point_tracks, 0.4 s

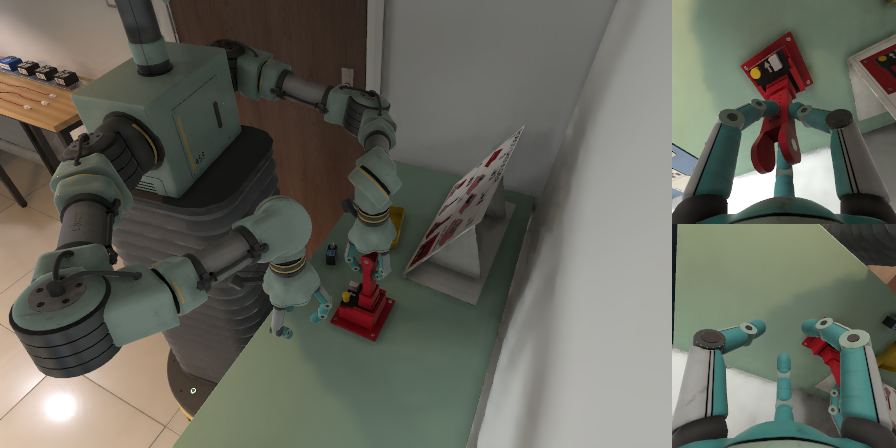R -71 172 780, 4 73 69, 46 -62 63, 47, tips 0 -32 147, 27 16 146, -27 16 146. L 75 95 913, 3 72 69, 46 -62 63, 16, tips 0 15 146, 15 -7 147, -14 -7 147. Base. Camera 860, -3 -73 -69
0: (289.1, 275.0, 0.698)
1: (286.6, 331.4, 0.759)
2: (305.4, 303.3, 0.802)
3: (0.000, -0.032, 0.147)
4: (0.027, 0.016, 0.146)
5: (-0.027, 0.016, 0.146)
10: (371.6, 227.1, 0.830)
11: (373.3, 261.6, 0.924)
12: (366.5, 273.1, 0.901)
13: (0.000, 0.015, 0.146)
14: (0.015, -0.007, 0.147)
15: (-0.014, -0.007, 0.147)
base: (0.000, 0.000, 0.000)

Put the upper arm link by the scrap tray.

0: (299.5, 269.5, 0.713)
1: (296.2, 325.2, 0.774)
2: (314.2, 297.8, 0.817)
4: (0.027, 0.015, 0.146)
5: (-0.027, 0.015, 0.146)
10: (372.4, 215.5, 0.811)
11: (372.6, 254.2, 0.901)
12: (368.6, 260.9, 0.888)
13: (0.000, 0.008, 0.143)
14: (0.002, -0.001, 0.140)
15: (-0.002, -0.001, 0.140)
